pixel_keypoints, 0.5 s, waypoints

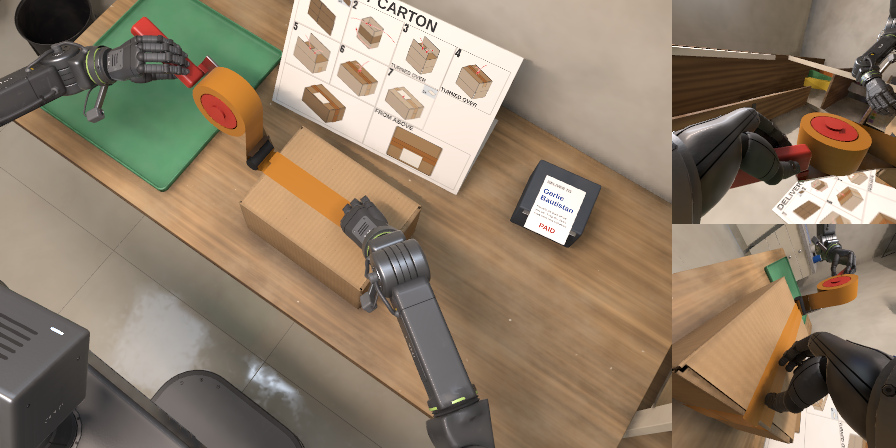R 54 11 1116, 26 1 97, -75 -63 20, 40, tips 12 13 104, 18 65 105, 3 66 105, -10 66 102, -23 67 91. L -256 -252 1098, 93 2 36, -36 7 93, 16, tips 13 -22 104, 16 -51 105, 3 -50 106, -11 -49 103, -23 -50 92. Base. Camera 1182, 0 -36 -93

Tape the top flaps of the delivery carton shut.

R514511508542526507519495506t507505499i502504501r500500500l500500500 L273283520347291500348288512t501470488i500515494m500508497r501507497l500502500 B500500500
